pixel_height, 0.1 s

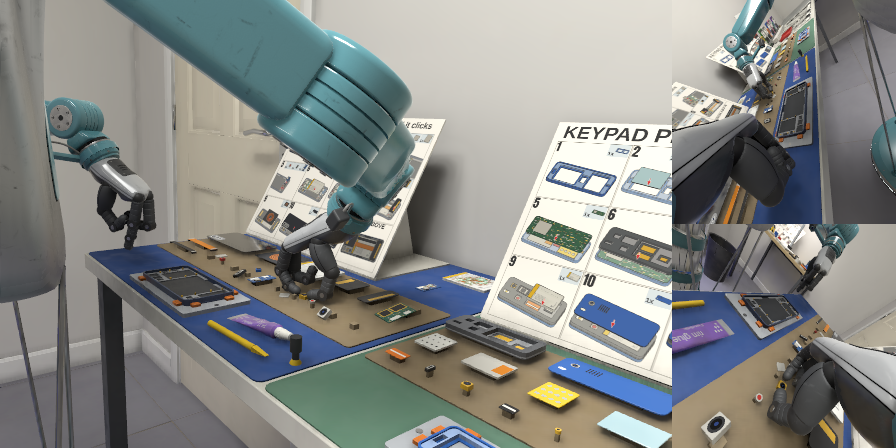R -36 256 738, -1 100 1, -78 -2 62, 7, tips 17 32 107, 18 63 108, 6 43 75. L -334 207 854, 0 100 0, -96 0 27, 0, tips 21 -44 80, 17 -48 124, 6 -44 75. Base. Camera 252, 1 19 98, 100 -4 0

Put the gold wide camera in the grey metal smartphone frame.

R304298000500500500501t500499500i499500500m500500500 Lt500500500i500500501m501500500 B500500500
